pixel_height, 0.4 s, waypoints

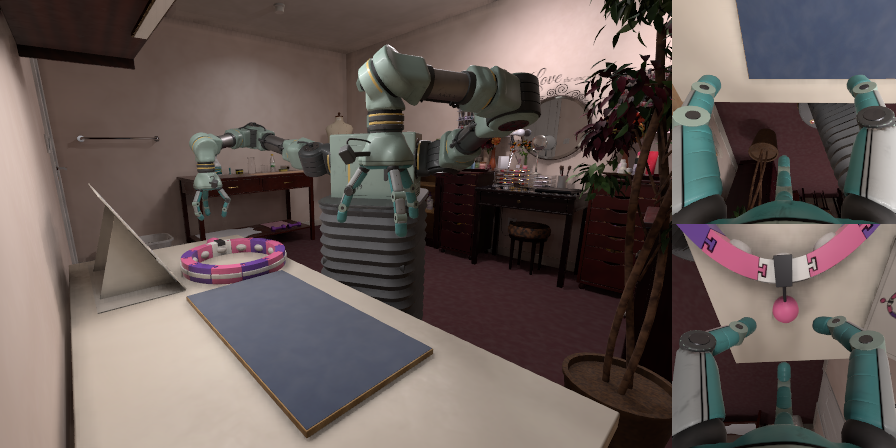R -455 221 1169, 1 100 0, -100 1 -9, 72, tips 0 -43 147, 39 22 147, -38 22 146. L 86 124 584, 0 100 0, -94 0 35, 142, tips 0 82 147, 71 -41 147, -71 -41 147. Base. Camera 356, 0 22 97, 100 2 0

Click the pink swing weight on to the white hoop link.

done
